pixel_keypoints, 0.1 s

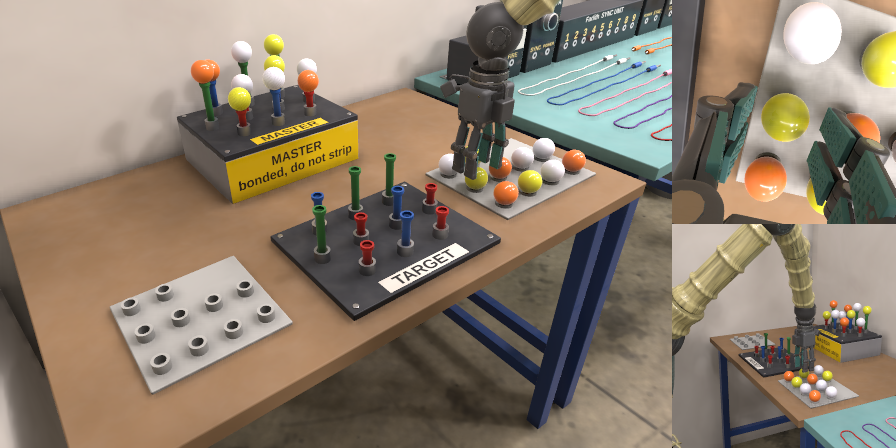R 261 -116 963, 4 83 56, 82 -34 45, 54. Camera 514, -4 -83 -56

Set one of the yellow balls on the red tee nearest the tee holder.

R646331515624430514651412514
